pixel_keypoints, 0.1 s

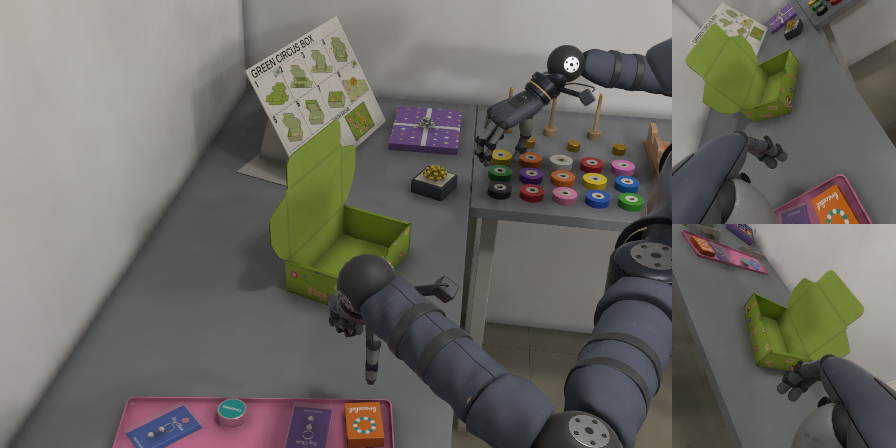R 335 -136 1697, -17 84 51, -89 9 -45, 62, tips 15 8 124, 24 85 126, 7 86 126, -10 40 67, -21 39 60. L 45 180 1197, 0 84 54, 6 54 -84, 88, tips 15 5 124, 24 -98 125, 7 -98 125, -10 -40 66, -21 -39 60. Base. Camera 962, 1 -84 -54

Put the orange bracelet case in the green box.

R680318500680397501645400499t500500500i500500500m500499500r500500500l500500500 L532601509t500500500i500500500m500500500r500500500l501500500 B500500500
